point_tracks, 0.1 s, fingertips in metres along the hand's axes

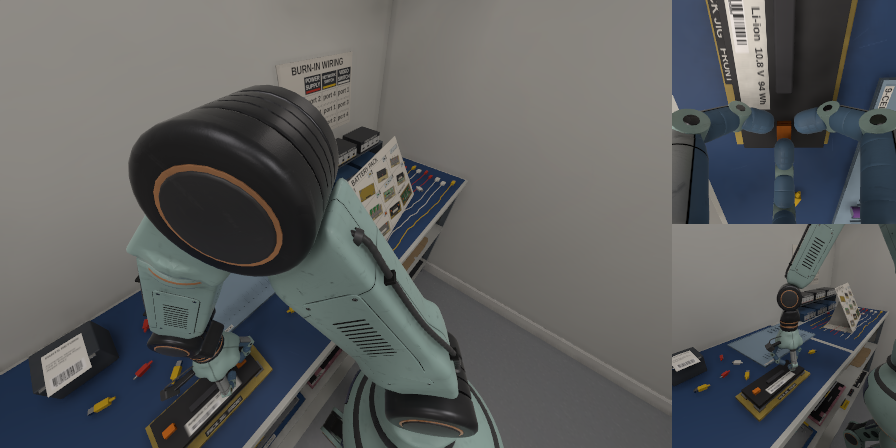R -249 346 542, -1 71 70, -32 -67 67, 22, tips 0 -18 133, 16 9 132, -17 10 135. Base. Camera 680, 0 -71 -70
0: (213.4, 350.5, 0.458)
1: (232.1, 375.6, 0.528)
2: (231.8, 356.7, 0.556)
3 thumb: (0.000, -0.018, 0.133)
4 index: (0.016, 0.009, 0.132)
5 middle: (-0.017, 0.010, 0.135)
base: (0.000, 0.000, 0.000)

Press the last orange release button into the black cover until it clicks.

0: (213.1, 350.1, 0.456)
1: (231.8, 375.3, 0.527)
2: (231.6, 356.7, 0.554)
5 middle: (-0.016, 0.009, 0.133)
